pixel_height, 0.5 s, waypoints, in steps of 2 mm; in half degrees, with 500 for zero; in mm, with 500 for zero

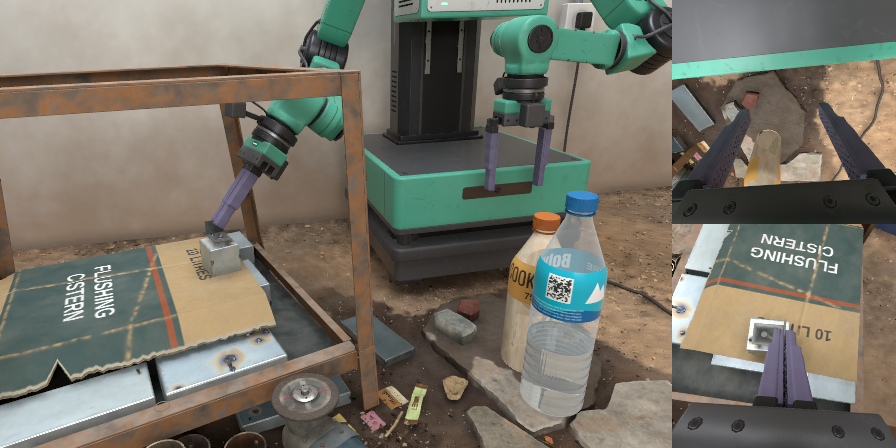R -189 256 704, -56 75 -35, -53 0 85, 1. L 301 235 799, 0 100 0, 98 0 20, 80. Camera 471, -1 36 93, 100 3 0

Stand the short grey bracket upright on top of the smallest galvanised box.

R219221105500500499523 L513180118500500500500
